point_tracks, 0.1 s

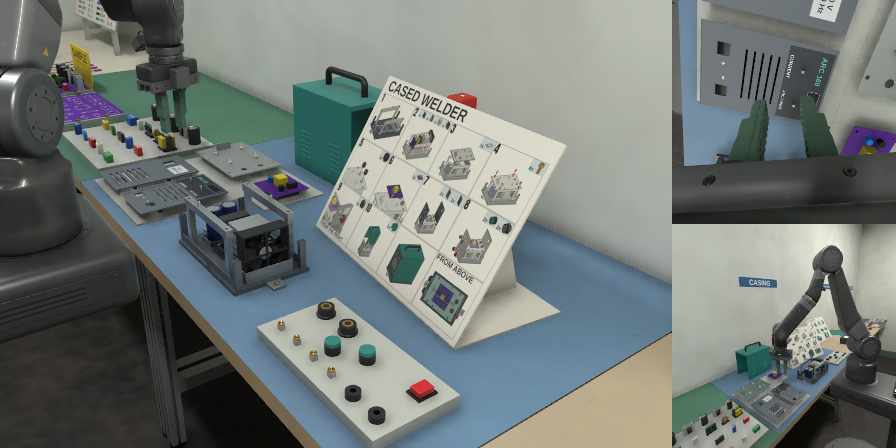R -318 -196 1283, 0 90 43, 61 -34 71, 26. Base. Camera 1339, 0 -90 -44
0: (165.6, 60.7, 1.231)
1: (162.8, 125.5, 1.266)
2: (181.5, 119.9, 1.299)
base: (0.000, 0.000, 0.000)

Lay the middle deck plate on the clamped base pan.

0: (172.3, 61.7, 1.259)
1: (170.8, 125.3, 1.292)
2: (186.3, 119.3, 1.329)
